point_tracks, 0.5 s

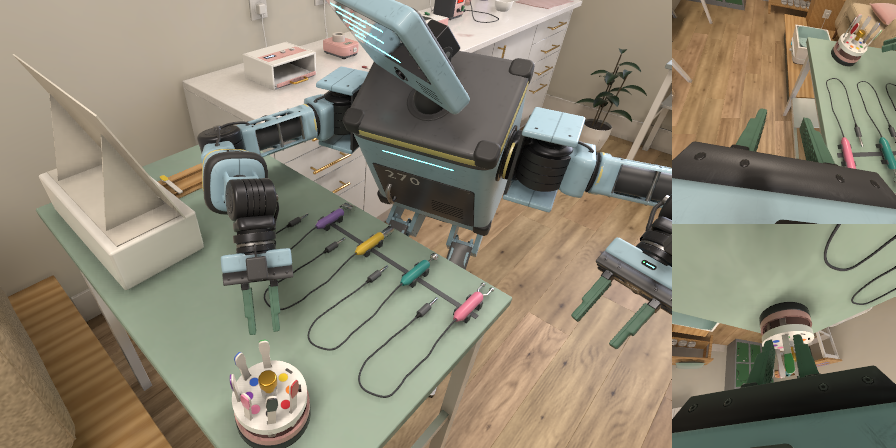R -118 166 716, 11 99 -4, 98 -11 15, 27. L 380 148 631, -63 77 8, -56 -52 64, 47. Base. Camera 685, 0 -77 -63
0: (255.3, 251.3, 0.720)
1: (248.6, 326.0, 0.712)
2: (277.4, 322.0, 0.719)
10: (654.3, 261.6, 0.621)
11: (576.0, 310.1, 0.652)
12: (620.2, 341.5, 0.609)
base: (0.000, 0.000, 0.000)

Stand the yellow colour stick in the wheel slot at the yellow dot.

0: (236.7, 192.4, 0.802)
1: (241.2, 258.6, 0.800)
2: (264.7, 252.5, 0.804)
10: (654.1, 261.4, 0.621)
11: (575.9, 310.0, 0.652)
12: (620.1, 341.4, 0.609)
